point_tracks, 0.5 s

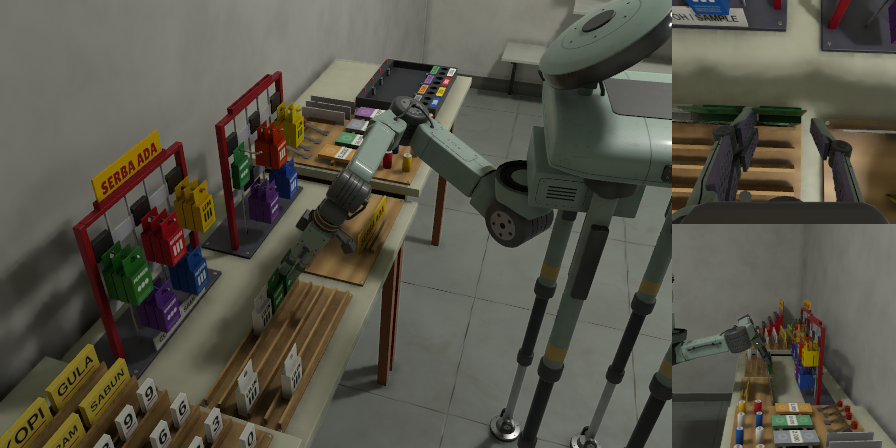R -91 84 1369, -47 61 64, 31 -56 76, 61. Base. Camera 1729, 0 -81 -59
0: (318.9, 228.2, 1.293)
1: (287.9, 271.7, 1.338)
2: (301.1, 249.7, 1.400)
base: (0.000, 0.000, 0.000)

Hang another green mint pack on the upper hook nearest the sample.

0: (316.1, 234.0, 1.301)
1: (285.2, 276.5, 1.348)
2: (299.3, 254.7, 1.409)
